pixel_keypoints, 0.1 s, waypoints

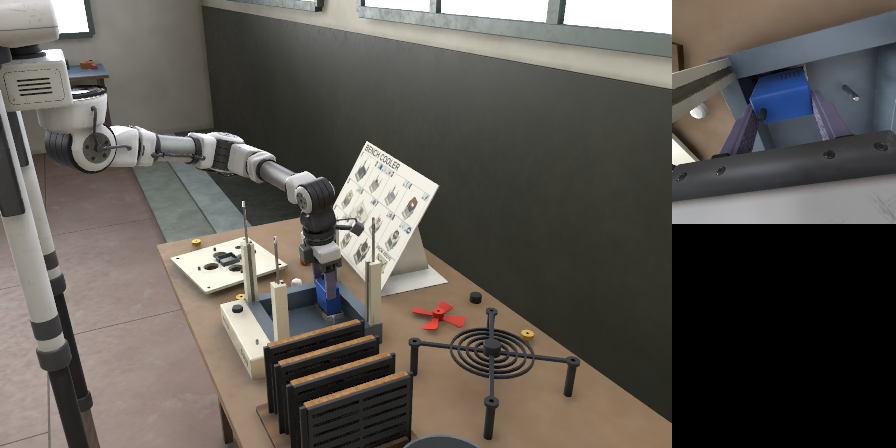R -26 138 1316, 7 88 47, 42 40 -82, 59. Base. Camera 725, -2 -92 -40

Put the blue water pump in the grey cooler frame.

R485520505483582498494603504 B500500500
